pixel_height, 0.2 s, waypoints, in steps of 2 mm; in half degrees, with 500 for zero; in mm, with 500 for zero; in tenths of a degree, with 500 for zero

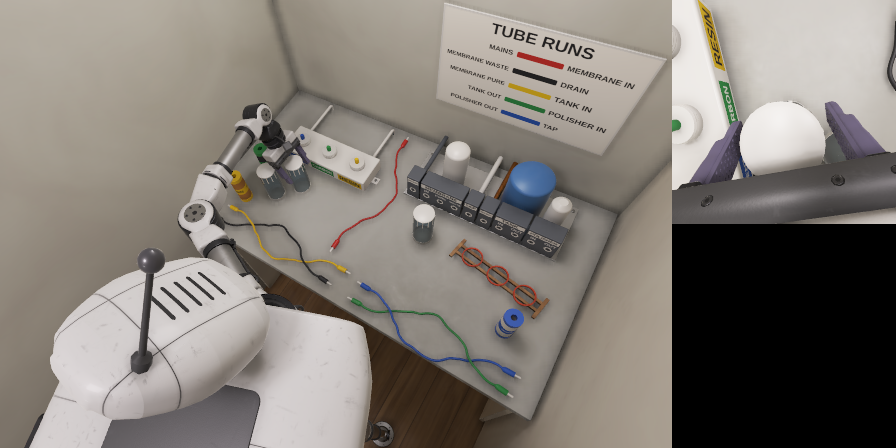R -283 1068 776, 31 92 -22, -57 0 -82, 81. Base. Camera 1993, -13 87 47, 99 15 0

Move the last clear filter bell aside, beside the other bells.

R294165474500500500500
